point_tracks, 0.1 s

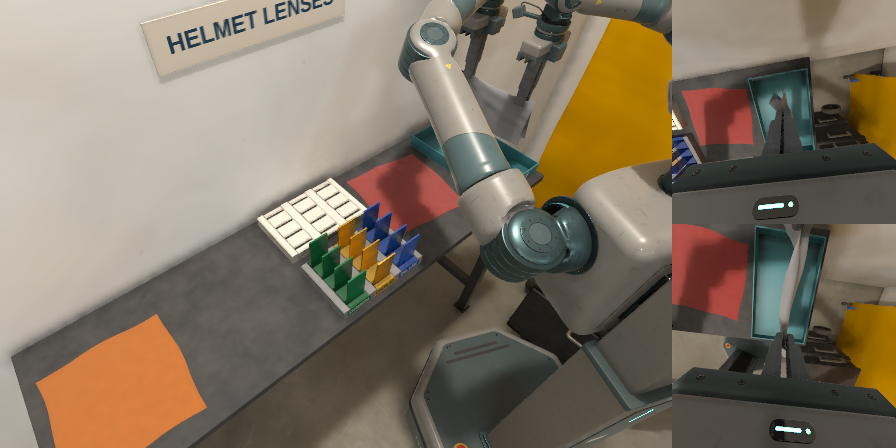R 484 -324 1054, -1 65 76, 78 -47 41, 8. L 376 -427 1142, -1 66 75, 79 -46 42, 2. Base. Camera 829, 1 -65 -76
0: (539.4, 53.7, 0.963)
1: (517.9, 100.2, 1.048)
2: (524.4, 96.5, 1.060)
10: (480.5, 28.1, 1.052)
11: (471.0, 70.5, 1.147)
12: (465.9, 72.8, 1.138)
base: (0.000, 0.000, 0.000)

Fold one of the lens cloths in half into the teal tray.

0: (540.5, 60.3, 0.984)
1: (519.9, 105.1, 1.071)
2: (525.3, 102.0, 1.080)
10: (482.1, 35.4, 1.074)
11: (472.6, 76.2, 1.169)
12: (467.8, 78.5, 1.160)
